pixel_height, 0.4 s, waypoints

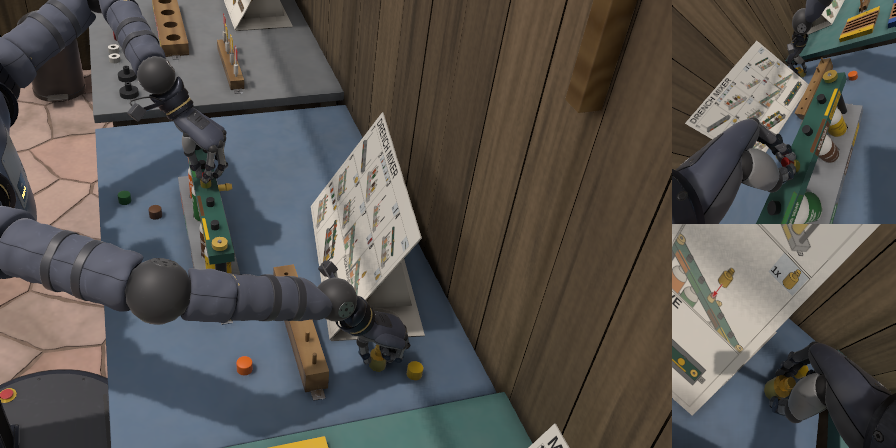R 142 1100 928, 0 100 0, 95 0 30, 27, tips 15 23 125, 24 65 126, 7 66 125, -10 40 66, -21 39 59. L -222 934 1256, 1 100 -3, -92 2 39, 5, tips 16 -35 124, 24 -52 126, 7 -57 125, -10 -43 56, -22 -41 51. Base. Camera 1129, 3 64 77, 100 -5 0

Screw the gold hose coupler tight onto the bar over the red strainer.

R379347050500500500483t502521494i499491497m499490496r500500495l501500497 L204173196500500500495t500499500i500500500m500501500r500500500l500500500 B500500500
